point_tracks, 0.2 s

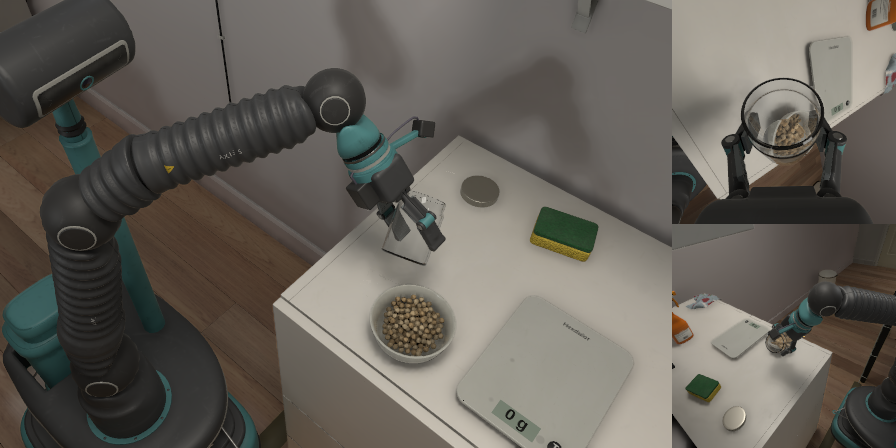R 116 16 847, 51 73 46, 51 17 -84, 67. Camera 765, 2 -65 -76
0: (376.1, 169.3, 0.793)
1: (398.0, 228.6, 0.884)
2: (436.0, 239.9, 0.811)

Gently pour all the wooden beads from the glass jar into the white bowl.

0: (380.0, 169.7, 0.805)
1: (408.0, 218.5, 0.900)
2: (439.5, 233.1, 0.836)
